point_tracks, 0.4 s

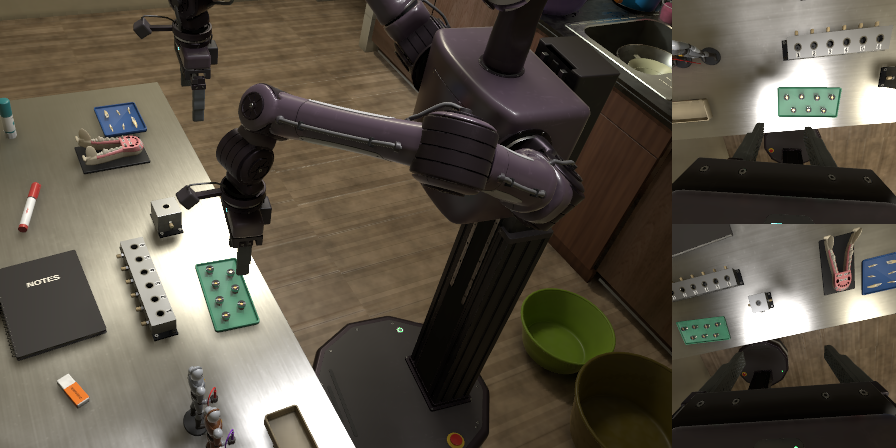R -278 -245 1285, -15 72 68, -33 -68 65, 110. L -163 51 1117, -14 72 68, -28 -68 67, 55. Camera 1002, 15 -72 -68
0: (191.1, 39.7, 1.204)
1: (197.7, 115.5, 1.243)
2: (184.8, 77.8, 1.328)
10: (241.4, 199.8, 1.036)
11: (234.0, 237.6, 1.142)
12: (242.3, 269.4, 1.092)

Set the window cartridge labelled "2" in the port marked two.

0: (191.7, 39.3, 1.204)
1: (198.2, 115.1, 1.243)
2: (185.3, 77.5, 1.328)
10: (204.6, 216.6, 1.111)
11: (202.2, 256.1, 1.207)
12: (204.9, 274.5, 1.177)
